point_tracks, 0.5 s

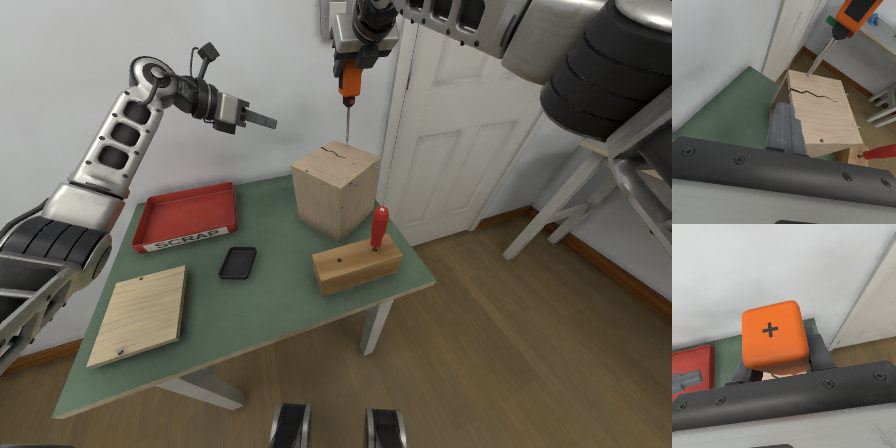R 27 -344 499, -24 -6 97, 95 -23 22, 42. L -151 -232 517, 72 -1 69, 63 44 -65, 0. Base. Head 3 46. Camera 475, 0 -70 -72
0: (367.8, 25.6, 0.383)
1: (333.9, 69.3, 0.492)
2: (359.9, 67.3, 0.506)
10: (212.0, 103.0, 0.433)
11: (271.3, 122.7, 0.510)
12: (267.5, 121.4, 0.523)
base: (0.000, 0.000, 0.000)
head: (0.049, 0.798)

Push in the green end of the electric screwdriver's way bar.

0: (367.9, 24.3, 0.381)
1: (336.0, 68.1, 0.491)
2: (357.9, 66.4, 0.503)
